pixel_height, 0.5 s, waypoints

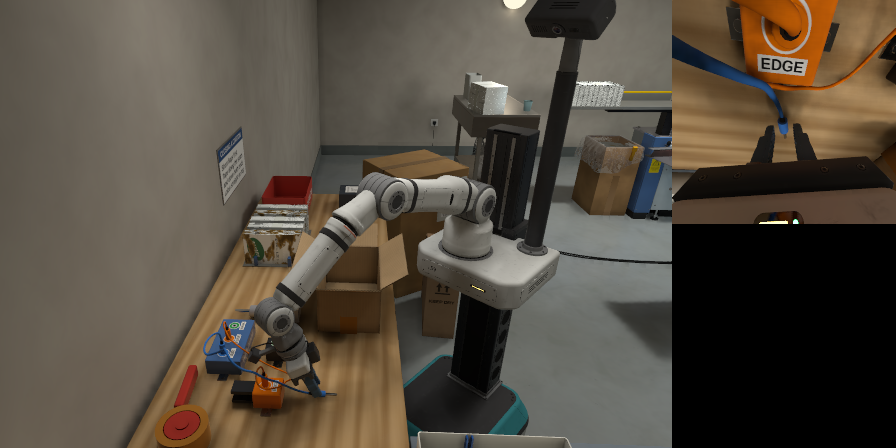R -56 805 804, 36 93 4, -14 1 99, 26. Base. Camera 841, 0 43 90, 100 1 0

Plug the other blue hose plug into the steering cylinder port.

R315388026500500500474 B500500500
